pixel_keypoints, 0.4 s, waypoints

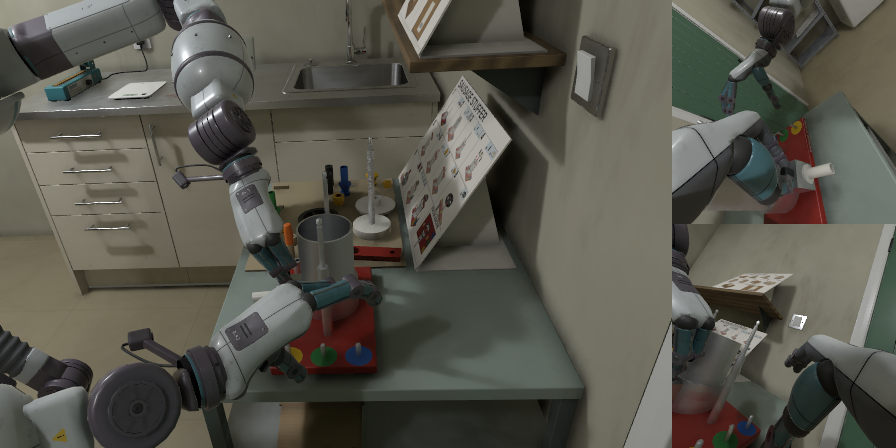R -9 141 641, 59 30 75, 60 -78 -16, 119, tips 21 -14 152, 30 130 154, 6 130 154. L -86 81 823, 37 75 55, -31 -46 84, 4, tips 22 -39 153, 24 -71 155, 9 -56 79. Base. Camera 1419, -6 -86 -51

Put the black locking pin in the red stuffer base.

R428638500t500500500i500500500m500500500 L414488497446562500450575495t500501499i500497500m500500500 B500500500
